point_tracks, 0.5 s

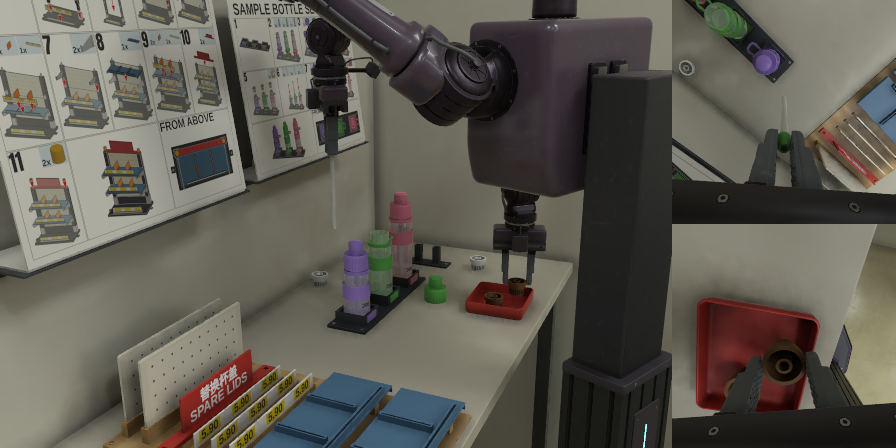R 405 122 1572, 3 96 28, 98 3 -19, 40. L -9 -148 1360, 2 96 28, 19 27 -94, 11. Base. Camera 632, -3 -96 -28
0: (518.6, 226.0, 1.538)
1: (502.4, 276.8, 1.578)
2: (530.0, 277.9, 1.566)
10: (328.9, 83.6, 1.327)
11: (332.0, 147.9, 1.346)
12: (329.0, 145.1, 1.375)
base: (0.000, 0.000, 0.000)

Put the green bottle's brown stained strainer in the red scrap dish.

0: (518.4, 234.9, 1.544)
1: (503.1, 285.3, 1.583)
2: (528.5, 286.4, 1.573)
10: (328.7, 83.6, 1.327)
11: (331.7, 147.8, 1.347)
12: (329.0, 145.3, 1.374)
